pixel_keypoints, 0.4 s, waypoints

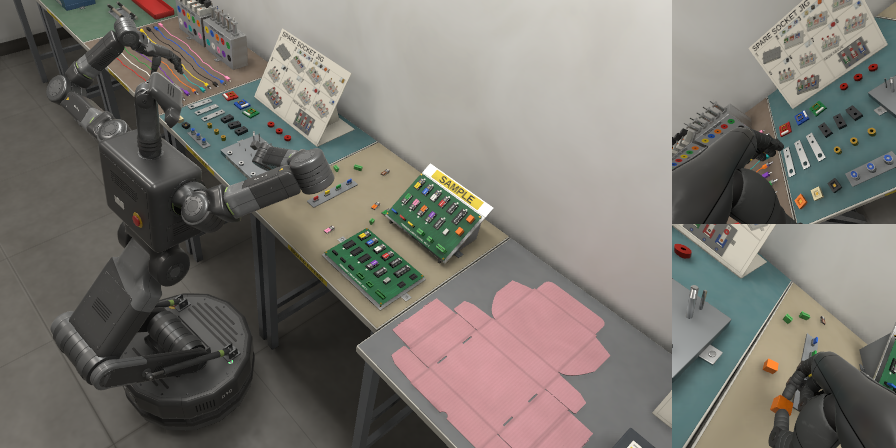R -146 -116 1958, -5 71 71, 81 -39 44, 4, tips 18 33 106, 18 59 108, 7 44 63, -10 42 57, -22 42 51. L -606 -528 2066, -5 71 70, -70 48 -53, 96, tips 15 12 123, 21 -106 124, 4 -106 125, -13 -107 122, -28 -104 102. Base. Camera 1346, 5 -71 -70

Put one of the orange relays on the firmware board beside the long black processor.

R479424470476467473480466469t500508496i502491495m500501500r500500500l501500500 L325232499317287500344270499 B500500500
